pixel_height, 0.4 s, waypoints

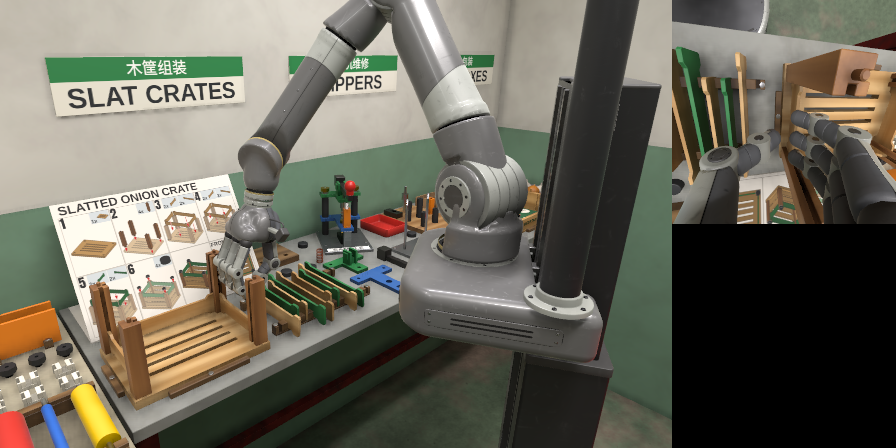R -189 466 899, -16 98 -13, -74 -21 -64, 11, tips 0 -17 175, 30 17 177, 0 18 178, -30 17 178. Base. Camera 570, 0 34 94, 100 0 0

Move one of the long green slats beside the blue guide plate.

R299262109490500510501t500498501i500499500m500498500r500498500 B500500500
